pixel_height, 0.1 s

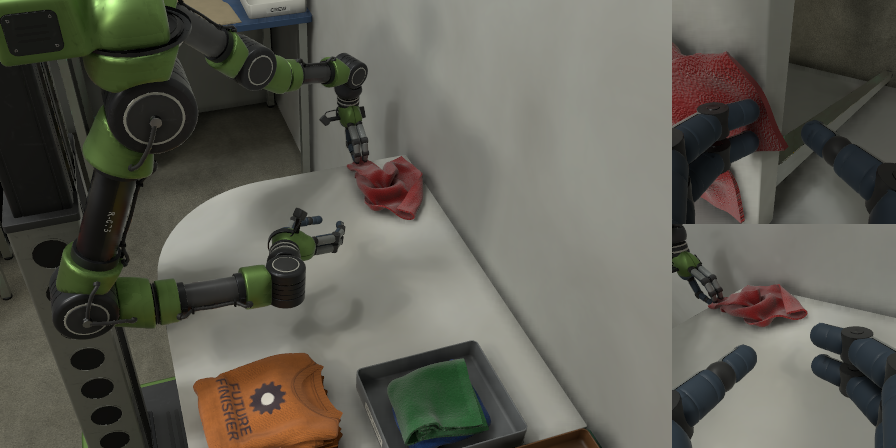R -14 991 1148, 58 24 78, 80 0 -59, 35, tips 0 -27 145, 12 25 147, -12 25 147. L 64 1149 1613, 20 80 -57, -24 60 76, 27, tips 0 20 145, 12 -24 147, -12 -24 146. Base. Camera 1152, 0 65 76, 100 0 0

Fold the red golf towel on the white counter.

R326225161t500500500i500500500m500500500 L357156005500500500492t500496500i500505500m500504500 B500500500
